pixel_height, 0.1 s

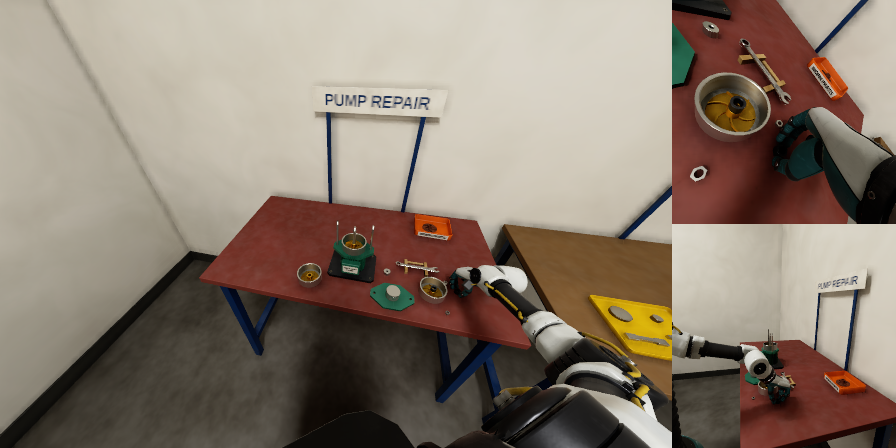R 455 717 506, 0 100 0, -17 0 98, 22, tips 15 29 124, 24 66 125, 6 65 125, -10 40 66, -21 40 59. Base. Camera 733, 0 62 79, 100 0 0

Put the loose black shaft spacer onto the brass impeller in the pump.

R457289016500500500492t500505500i500496500m500496500r500500500l500500500 B500500500
